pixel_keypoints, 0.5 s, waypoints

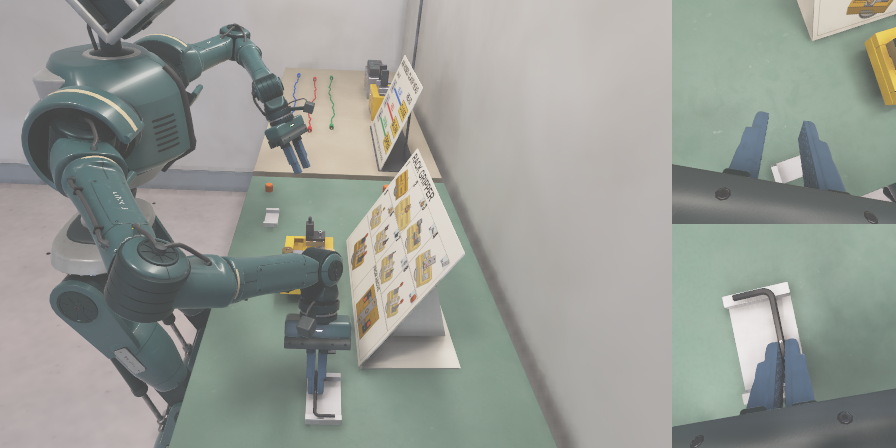R -35 279 847, -4 99 12, -100 -4 -4, 4. L -90 -150 1271, 37 88 29, -49 45 -74, 29. Base. Camera 705, 5 -85 -53

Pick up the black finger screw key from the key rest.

R484578456487665504477668496 L446348500459418500470407500
